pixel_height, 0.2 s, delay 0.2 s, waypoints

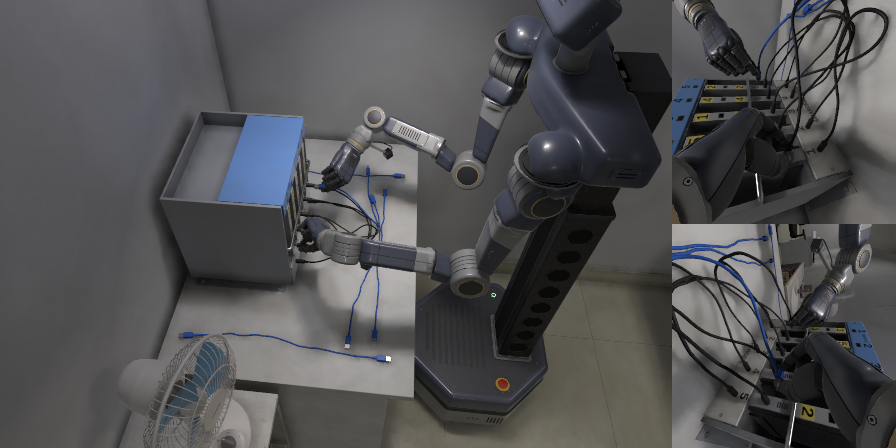R -50 1086 1052, -71 70 1, -7 -5 -100, 2, tips 14 35 124, 16 59 126, 7 44 67, -10 42 59, -22 41 54. L -110 1112 853, -68 72 10, -12 2 -99, 0, tips 15 -38 124, 18 -59 125, 7 -45 63, -10 -43 56, -22 -42 51. Base. Camera 1234, -1 77 64, 100 2 0

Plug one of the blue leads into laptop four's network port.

R325185148500500500498t500506498i501494498m500500499r500500500l501500499 L300244122t501486495i501515494m500500500r500501500l500500500 B500500500
